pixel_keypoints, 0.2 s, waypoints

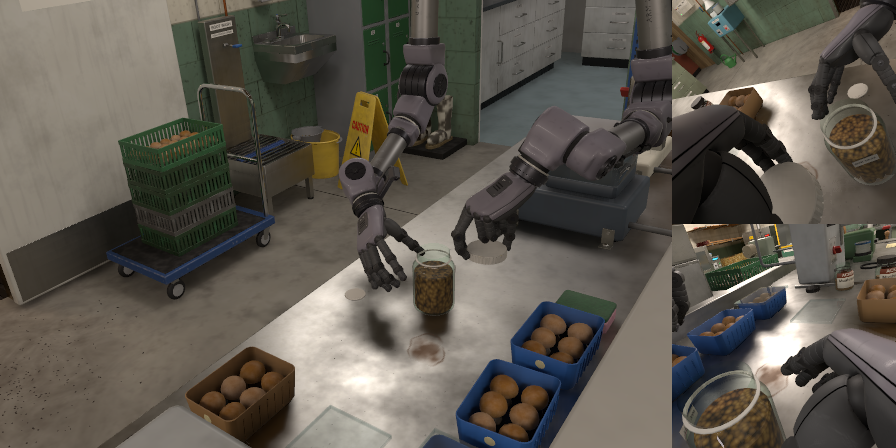R 142 78 1207, 70 71 -5, -46 40 -79, 96, tips 15 -12 123, 26 106 124, 5 106 125, -16 106 122, -40 102 103. L 263 39 1080, 8 89 44, 99 -13 10, 58, tips 14 -12 124, 24 -84 125, 5 -87 125, -12 -42 56, -28 -39 51. Base. Camera 697, -8 -89 -44

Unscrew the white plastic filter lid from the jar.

R523479494569531507550570504t500500500i500500500m500501500r500500500l500500500 L651437500666528499631535501t505456487i498525496m500524494r500500500l500500500
